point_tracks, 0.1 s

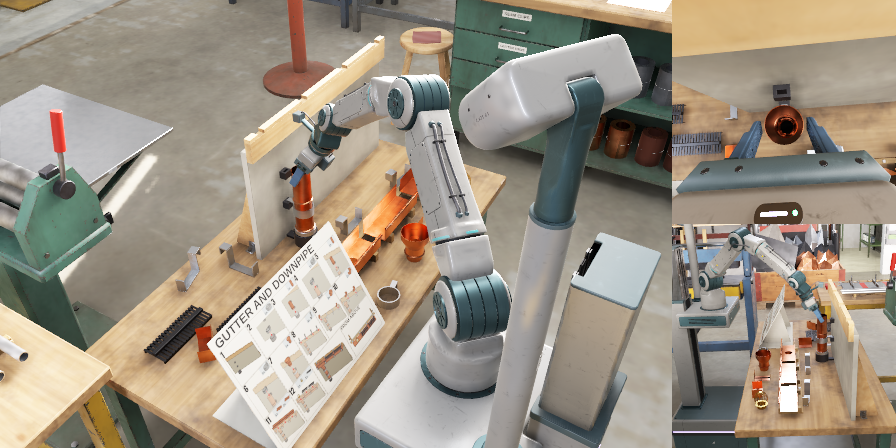R -87 -129 1700, -40 51 76, 52 -56 64, 63. Base. Camera 1211, -4 -77 -64
0: (318.8, 145.7, 1.609)
1: (292.4, 181.7, 1.674)
2: (310.3, 165.4, 1.727)
base: (0.000, 0.000, 0.000)

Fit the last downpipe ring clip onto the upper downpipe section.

0: (324.5, 139.0, 1.585)
1: (297.5, 175.8, 1.650)
2: (315.5, 159.5, 1.703)
